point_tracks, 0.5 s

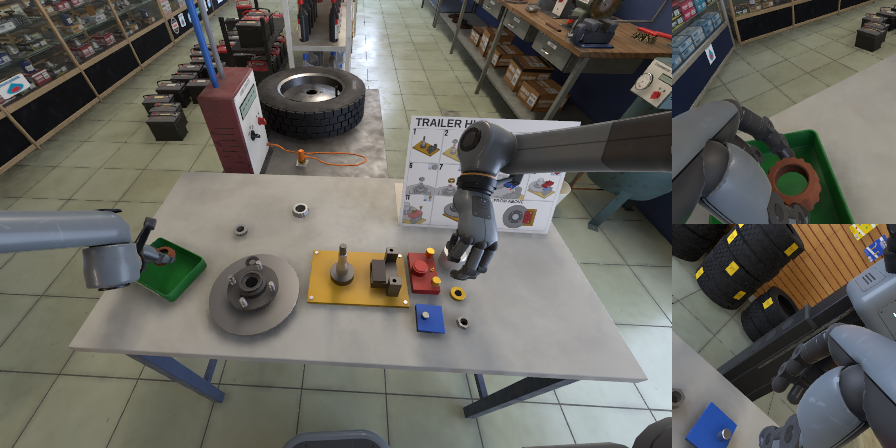R 234 75 532, -22 77 60, -5 60 -80, 32, tips 17 23 124, 26 71 125, 6 70 125, -13 40 67. L -434 81 689, 22 23 95, 94 20 -26, 25, tips 17 -20 123, 26 -78 125, 6 -45 63, -14 -43 57. Head -2 49. Camera 1480, 0 -66 -75
0: (492.5, 212.3, 0.460)
1: (453.3, 252.7, 0.553)
2: (461.5, 272.1, 0.512)
3: (0.017, 0.023, 0.124)
4: (0.026, 0.071, 0.125)
5: (0.006, 0.070, 0.125)
6: (-0.013, 0.040, 0.067)
10: (112.5, 248.7, 0.575)
11: (166.8, 257.9, 0.683)
12: (152.8, 253.6, 0.695)
13: (0.017, -0.020, 0.123)
14: (0.026, -0.078, 0.125)
15: (0.006, -0.045, 0.063)
16: (-0.014, -0.043, 0.057)
head: (-0.038, 0.851)

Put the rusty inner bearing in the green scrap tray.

0: (492.5, 212.3, 0.461)
1: (453.3, 252.8, 0.553)
2: (461.5, 272.1, 0.512)
3: (0.017, 0.022, 0.124)
4: (0.026, 0.072, 0.125)
6: (-0.013, 0.040, 0.066)
10: (121.3, 257.4, 0.598)
11: (170.4, 264.2, 0.708)
12: (160.9, 261.3, 0.716)
13: (0.016, -0.020, 0.123)
14: (0.026, -0.077, 0.125)
16: (-0.013, -0.043, 0.057)
